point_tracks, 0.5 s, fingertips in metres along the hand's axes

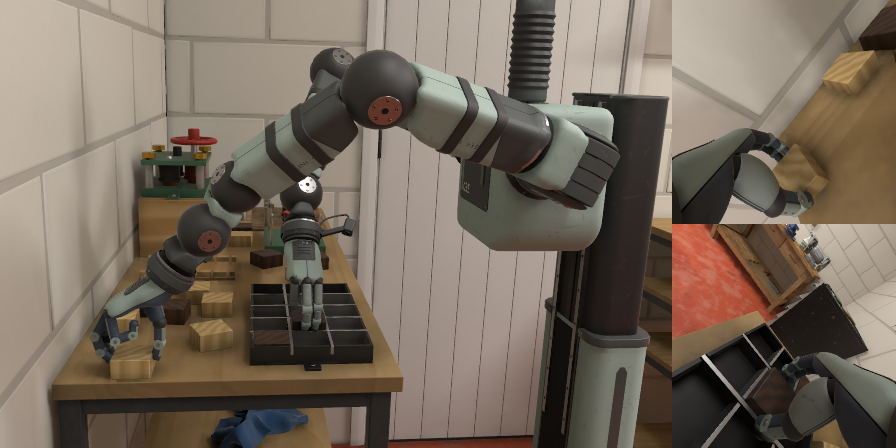R -43 143 1025, -6 98 21, 13 22 -97, 47, tips 13 9 104, 20 69 105, 6 69 105, -8 36 47. L -277 175 903, -5 98 22, 99 2 12, 47, tips 13 -9 104, 20 -68 105, 5 -69 105, -8 -34 51. Base. Camera 404, 3 -98 -22
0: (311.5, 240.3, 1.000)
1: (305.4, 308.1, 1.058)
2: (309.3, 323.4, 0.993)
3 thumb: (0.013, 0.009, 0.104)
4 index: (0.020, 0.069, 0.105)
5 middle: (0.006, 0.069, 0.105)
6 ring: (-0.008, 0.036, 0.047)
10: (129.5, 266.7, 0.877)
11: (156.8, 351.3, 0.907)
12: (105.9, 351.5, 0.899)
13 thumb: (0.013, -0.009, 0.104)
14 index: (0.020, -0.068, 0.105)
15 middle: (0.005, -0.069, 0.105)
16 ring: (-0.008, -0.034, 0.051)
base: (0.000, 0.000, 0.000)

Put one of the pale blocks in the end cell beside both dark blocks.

0: (311.3, 239.4, 1.000)
1: (305.2, 307.0, 1.059)
2: (309.2, 322.8, 0.992)
3 thumb: (0.013, 0.008, 0.104)
4 index: (0.020, 0.071, 0.105)
5 middle: (0.005, 0.070, 0.105)
10: (130.6, 238.0, 0.869)
11: (152.6, 324.2, 0.898)
12: (112.6, 324.1, 0.892)
13 thumb: (0.014, -0.024, 0.103)
14 index: (0.020, -0.061, 0.105)
15 middle: (0.005, -0.061, 0.104)
16 ring: (-0.008, -0.035, 0.048)
